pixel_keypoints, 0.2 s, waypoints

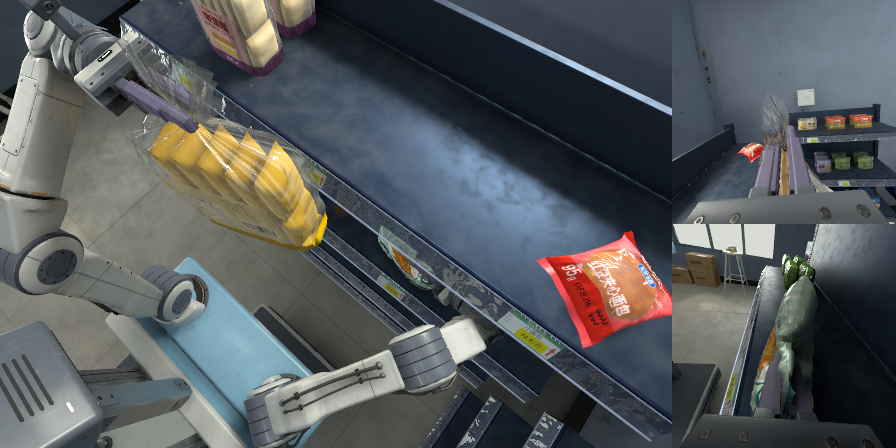R 218 103 931, -56 -46 69, 72 -68 13, 5. L -144 -109 337, 79 50 -36, -60 76 -25, 7. Camera 1884, -7 -35 -93

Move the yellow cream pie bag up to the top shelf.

R615591494577555490582548489 L307269497375335503389312501
